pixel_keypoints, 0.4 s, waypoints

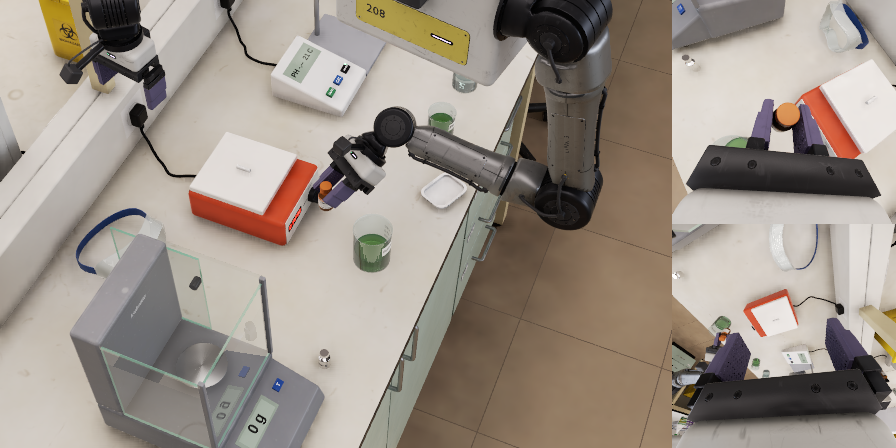R -336 -229 1694, 0 61 79, -83 -44 34, 94. L -15 -57 1885, -70 68 22, -50 -68 53, 27. Base. Camera 2527, 0 -61 -79

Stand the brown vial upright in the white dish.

R284209500 L610368521555398533557422534 B500500500
